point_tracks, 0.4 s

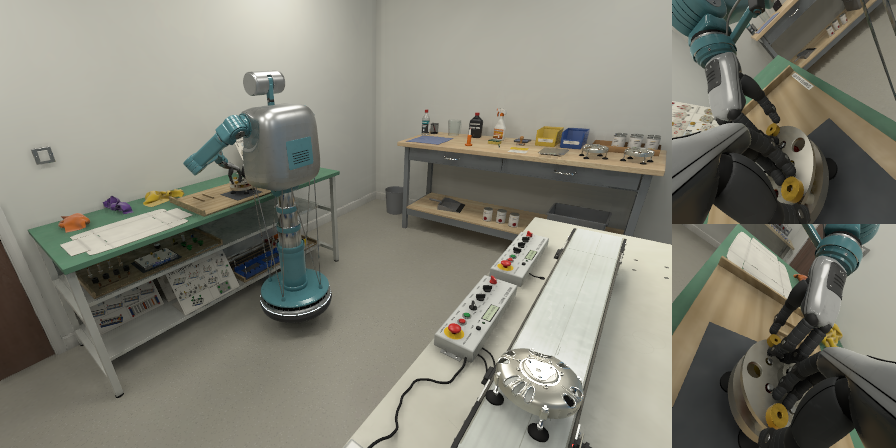R -566 -309 2321, 4 91 42, -95 17 -26, 32, tips 15 23 124, 24 70 125, 6 70 125. L -643 -273 2247, 4 92 40, -59 34 -73, 32, tips 15 -23 125, 24 -70 126, 7 -70 126. Base. Camera 739, -4 -91 -41
0: (246.9, 158.6, 2.271)
1: (253.5, 175.9, 2.328)
2: (245.6, 176.9, 2.314)
3: (0.015, 0.023, 0.124)
4: (0.024, 0.070, 0.125)
5: (0.006, 0.070, 0.125)
10: (232.0, 162.0, 2.200)
11: (231.5, 181.4, 2.228)
12: (238.1, 179.4, 2.267)
13: (0.015, -0.023, 0.125)
14: (0.024, -0.070, 0.126)
15: (0.007, -0.070, 0.126)
base: (0.000, 0.000, 0.000)

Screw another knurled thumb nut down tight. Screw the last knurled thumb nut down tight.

0: (246.8, 158.5, 2.273)
1: (251.2, 175.5, 2.339)
2: (247.6, 177.2, 2.305)
3: (0.015, 0.029, 0.124)
4: (0.024, 0.064, 0.126)
5: (0.006, 0.065, 0.126)
10: (232.1, 162.0, 2.200)
11: (235.1, 181.3, 2.231)
12: (235.2, 179.5, 2.266)
13: (0.015, -0.030, 0.125)
14: (0.024, -0.064, 0.126)
15: (0.007, -0.064, 0.125)
